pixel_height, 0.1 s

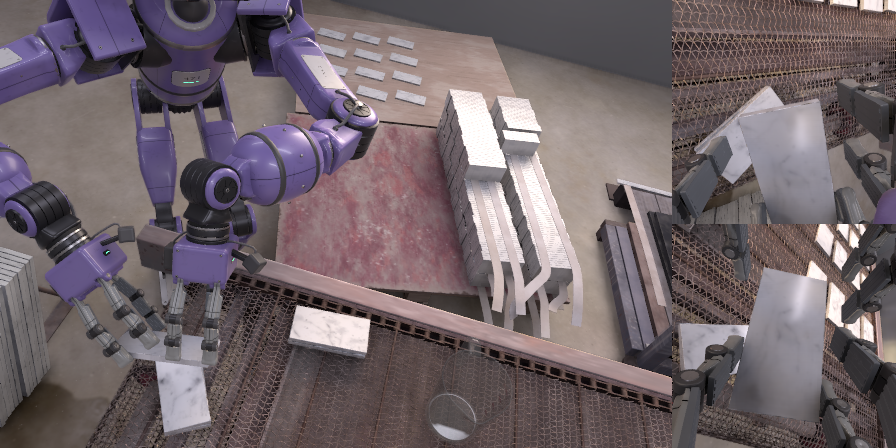R -194 787 449, 67 57 -46, -12 -53 -84, 75. L -104 777 442, 0 84 -55, -10 -54 -83, 101. Camera 942, 10 73 67, 99 -14 0

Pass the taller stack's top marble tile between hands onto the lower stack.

R142333151506509498486 L209327177
